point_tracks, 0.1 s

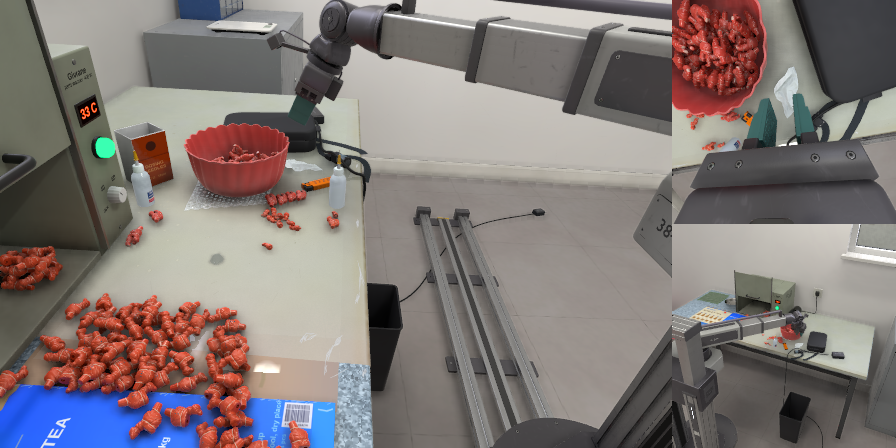R -71 -221 828, -46 72 53, 12 -54 83, 24. Camera 1148, 5 -84 -55
0: (326.4, 55.9, 0.764)
1: (297.4, 115.4, 0.810)
2: (301.5, 108.4, 0.846)

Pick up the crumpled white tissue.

0: (325.3, 71.8, 0.780)
1: (297.4, 129.6, 0.825)
2: (301.4, 122.1, 0.862)
